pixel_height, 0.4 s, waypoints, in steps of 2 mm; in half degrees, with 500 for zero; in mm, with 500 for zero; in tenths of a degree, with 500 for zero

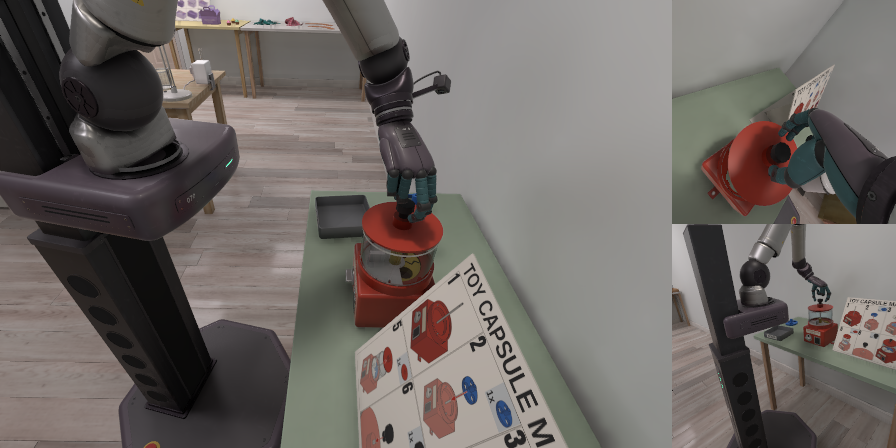R 133 314 465, 1 100 0, 34 0 -94, 49, tips 15 15 124, 24 78 125, 6 79 125, -10 40 66, -21 39 59. Base. Camera 1293, 2 61 79, 100 -3 0

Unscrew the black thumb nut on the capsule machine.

R406202489501607501498t500501500i500500500m500498500r500500501l500500501
